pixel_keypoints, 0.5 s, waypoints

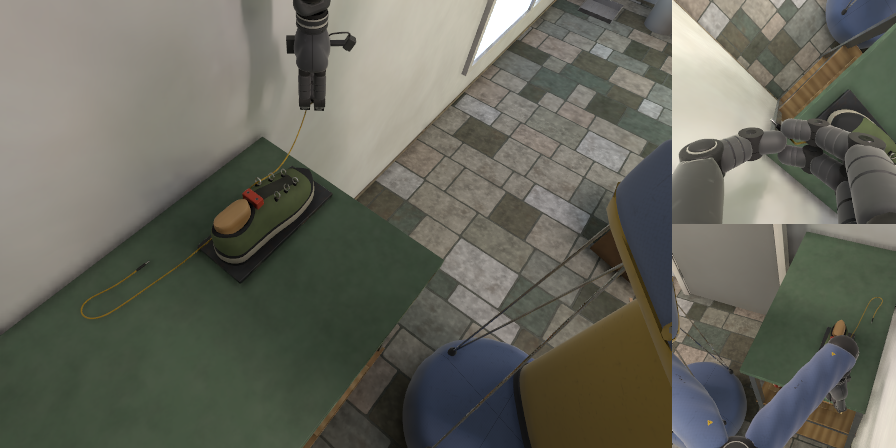R -54 -274 924, -5 54 84, 4 84 -54, 0, tips 0 -9 158, 15 6 160, -15 4 159. Base. Camera 792, 5 -54 -84

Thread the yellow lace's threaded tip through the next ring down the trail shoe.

R440289529444349526443359526t500502499i500497498m500500500 B500500500
